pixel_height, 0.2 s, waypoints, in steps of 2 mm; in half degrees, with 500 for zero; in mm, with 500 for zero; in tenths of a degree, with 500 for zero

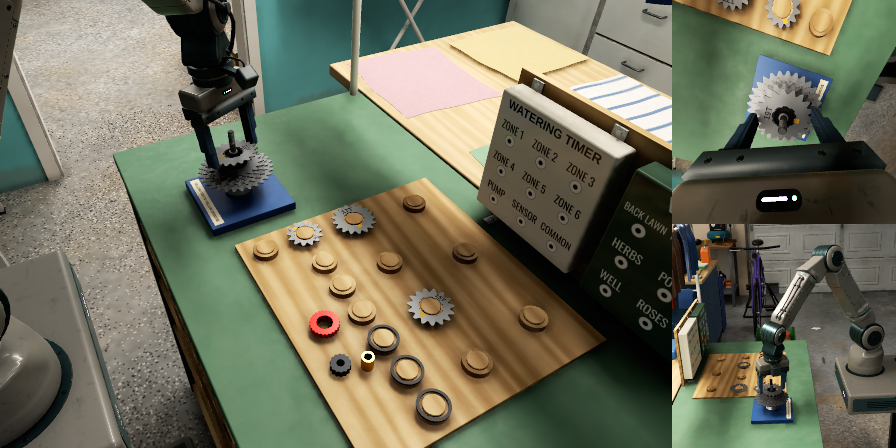R -165 492 726, 11 99 -6, -62 2 -79, 76. Base. Camera 1461, 1 67 74, 100 -1 0

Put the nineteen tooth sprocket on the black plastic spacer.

R232148484502500503490 B500500500
